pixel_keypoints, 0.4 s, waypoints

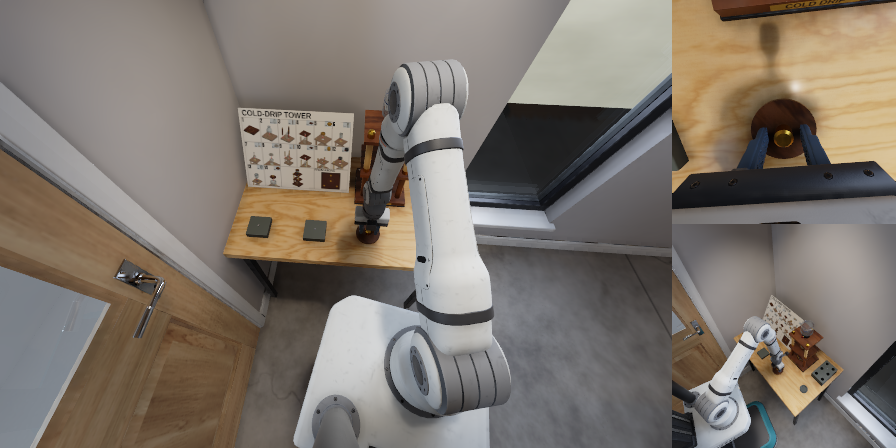R 118 24 939, 0 52 86, 100 7 -4, 41. Camera 844, 0 -52 -86

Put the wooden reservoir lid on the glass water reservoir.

R535481500526508500537509500
